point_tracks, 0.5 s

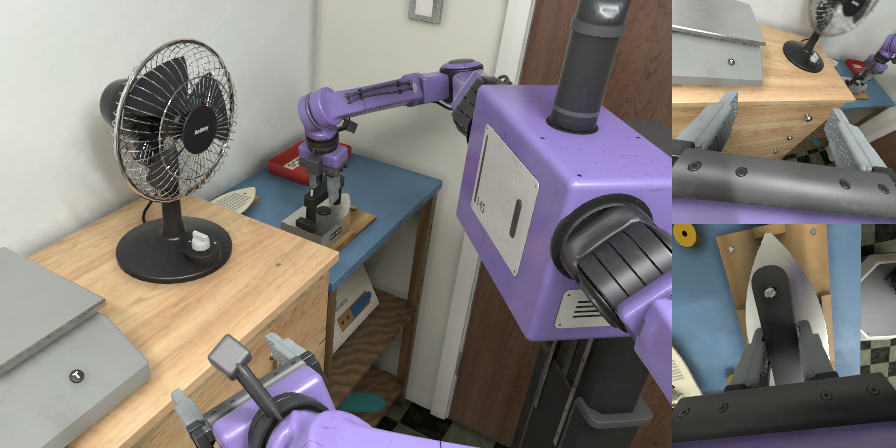R -23 -67 1397, 3 77 64, 86 31 -41, 32. L -101 149 619, -48 -14 86, 81 -44 38, 94. Base. Camera 775, 5 -85 -52
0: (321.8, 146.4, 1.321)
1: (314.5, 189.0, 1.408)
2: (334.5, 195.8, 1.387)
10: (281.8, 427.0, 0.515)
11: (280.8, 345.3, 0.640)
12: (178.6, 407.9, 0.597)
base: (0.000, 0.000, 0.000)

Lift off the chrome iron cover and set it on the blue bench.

0: (322.9, 118.4, 1.289)
1: (321.4, 165.7, 1.370)
2: (329.7, 168.4, 1.361)
10: (281.8, 427.2, 0.515)
11: (280.7, 345.4, 0.640)
12: (178.5, 408.0, 0.597)
base: (0.000, 0.000, 0.001)
